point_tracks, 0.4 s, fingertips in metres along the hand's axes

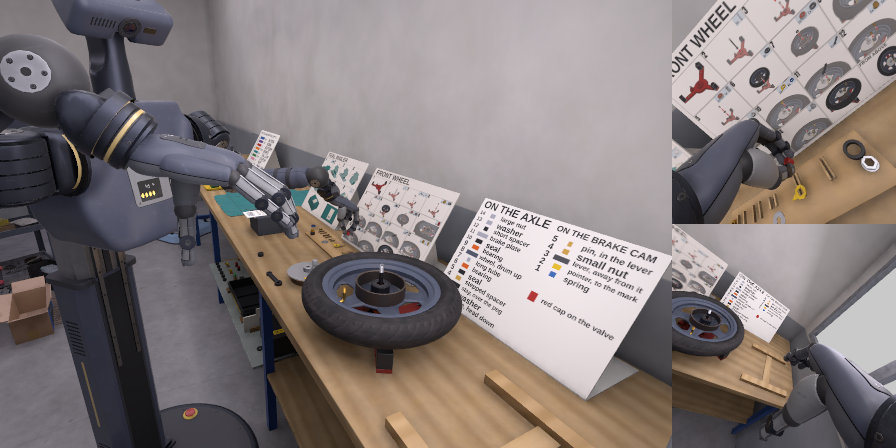R -111 17 412, 23 89 39, 93 -32 18, 96, tips 15 -11 124, 21 103 125, 4 105 126, -13 105 122, -28 103 103. L 40 22 1267, -1 94 34, -91 12 -39, 4, tips 15 -38 125, 24 -58 125, 6 -56 125, -10 -41 60, -21 -41 55. Base. Camera 523, 2 -94 -34
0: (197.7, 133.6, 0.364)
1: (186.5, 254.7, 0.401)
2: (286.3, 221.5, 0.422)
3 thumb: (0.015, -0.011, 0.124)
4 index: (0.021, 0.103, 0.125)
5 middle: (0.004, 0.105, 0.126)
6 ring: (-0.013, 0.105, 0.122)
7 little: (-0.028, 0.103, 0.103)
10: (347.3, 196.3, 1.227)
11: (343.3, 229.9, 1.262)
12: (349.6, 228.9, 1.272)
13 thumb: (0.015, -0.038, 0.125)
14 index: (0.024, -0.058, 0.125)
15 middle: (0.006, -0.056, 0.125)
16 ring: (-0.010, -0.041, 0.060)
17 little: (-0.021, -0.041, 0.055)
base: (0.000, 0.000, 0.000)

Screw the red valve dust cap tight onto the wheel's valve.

0: (197.6, 133.8, 0.364)
1: (186.5, 254.8, 0.401)
2: (286.2, 221.6, 0.422)
3 thumb: (0.015, -0.011, 0.123)
4 index: (0.021, 0.105, 0.125)
6 ring: (-0.013, 0.106, 0.122)
7 little: (-0.027, 0.103, 0.103)
10: (352.9, 197.1, 1.143)
11: (352.1, 234.1, 1.168)
12: (357.9, 233.2, 1.173)
13 thumb: (0.015, -0.043, 0.123)
14 index: (0.023, -0.055, 0.124)
15 middle: (0.006, -0.054, 0.125)
16 ring: (-0.010, -0.042, 0.060)
